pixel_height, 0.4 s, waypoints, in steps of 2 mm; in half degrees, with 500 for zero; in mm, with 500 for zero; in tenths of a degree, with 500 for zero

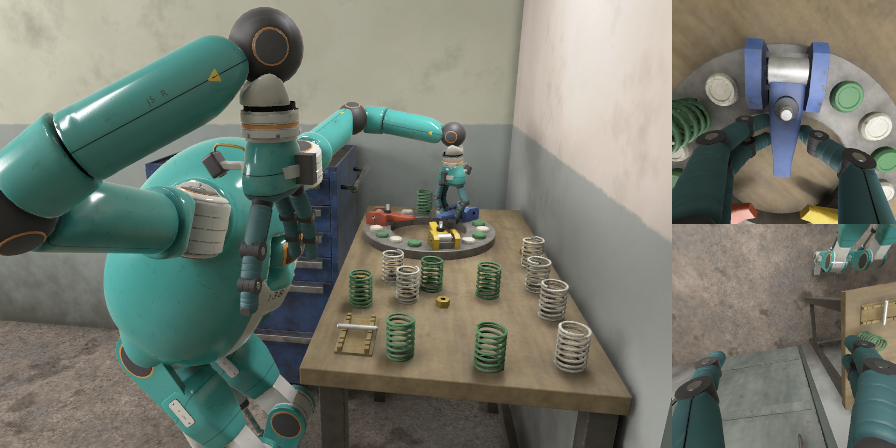R -67 218 504, 0 100 0, 30 0 95, 126, tips 0 -75 146, 12 74 147, -12 74 147. L 339 430 1408, 4 100 5, 58 1 -82, 27, tips 0 23 145, 12 -22 147, -12 -20 146. Base. Camera 1287, -1 31 95, 100 2 0

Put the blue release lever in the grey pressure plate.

R279269535 L451207435500500500512t500507500i500493500m500492500 B500500500
